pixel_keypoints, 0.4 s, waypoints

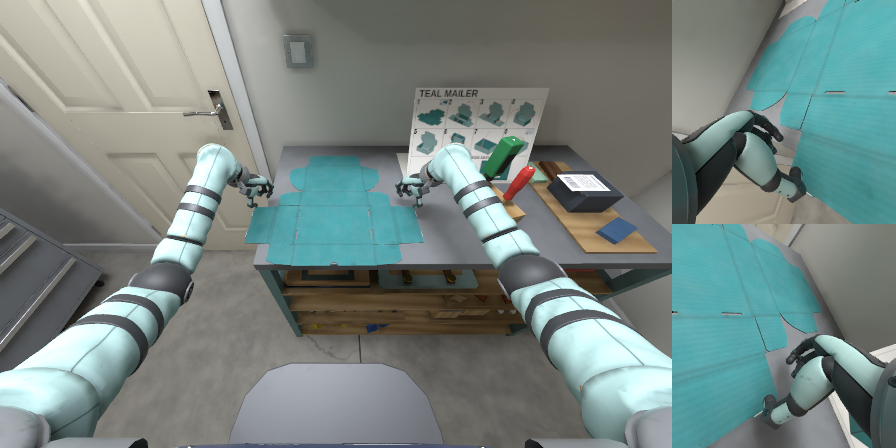R 224 -71 703, 7 72 69, -50 -58 65, 33, tips 13 8 96, 13 69 94, 5 37 62. L -231 -69 702, -7 72 69, -49 58 -65, 27, tips 13 -12 94, 13 -67 95, 5 -36 62. Base. Head 0 46. Camera 544, 0 -63 -78

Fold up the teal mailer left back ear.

R575415504574471508564461500t499501495i500499497m500500500 L420416505422470509431462500t498502496i499498496m500500501 B500500500 E500500
